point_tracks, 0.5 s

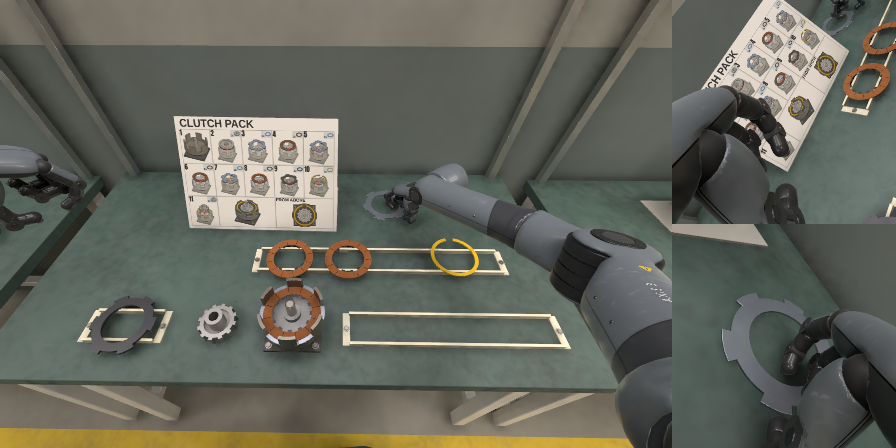R 192 -31 879, -1 67 74, -49 -65 58, 23, tips 17 19 108, 26 73 109, 6 44 75, -13 40 67. L -429 -16 444, 0 67 74, -59 60 -54, 12, tips 17 -26 108, 26 -66 109, 6 -44 74, -13 -41 67. Base. Camera 632, 0 -67 -74
0: (406.1, 181.8, 0.790)
1: (403.1, 217.1, 0.867)
2: (394.3, 208.2, 0.892)
3: (0.017, 0.019, 0.108)
4: (0.026, 0.073, 0.109)
5: (0.006, 0.044, 0.075)
6: (-0.013, 0.040, 0.067)
10: (-16.6, 144.2, 0.355)
11: (41.7, 219.0, 0.436)
12: (65.4, 206.6, 0.453)
13: (0.017, -0.026, 0.108)
14: (0.026, -0.066, 0.109)
15: (0.006, -0.044, 0.074)
16: (-0.013, -0.041, 0.067)
base: (0.000, 0.000, 0.000)

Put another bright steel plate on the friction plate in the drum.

0: (405.8, 183.1, 0.793)
1: (402.8, 218.1, 0.870)
2: (394.0, 209.1, 0.895)
3: (0.017, 0.020, 0.108)
4: (0.026, 0.072, 0.109)
6: (-0.013, 0.040, 0.068)
10: (-16.8, 144.3, 0.355)
11: (41.6, 219.0, 0.435)
12: (65.3, 206.6, 0.453)
14: (0.026, -0.067, 0.109)
16: (-0.013, -0.041, 0.066)
